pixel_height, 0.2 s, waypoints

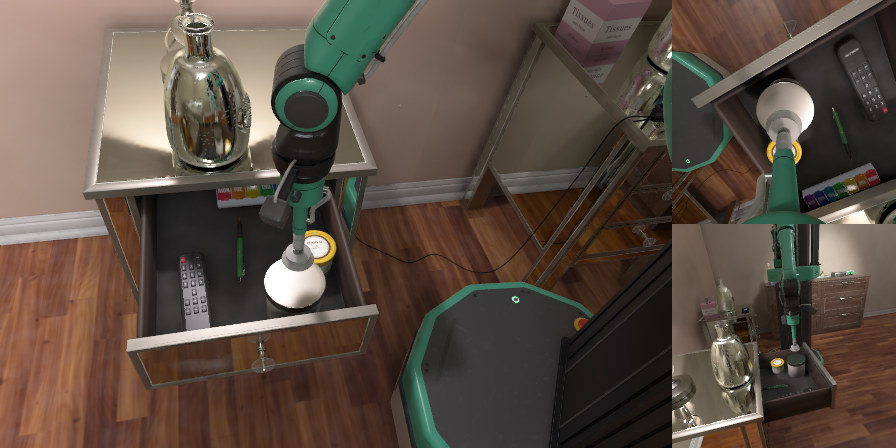R 4 553 403, 1 100 -2, -98 2 21, 40. Camera 696, 8 76 65, 99 -10 0

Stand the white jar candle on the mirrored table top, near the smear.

R295264127502505501500
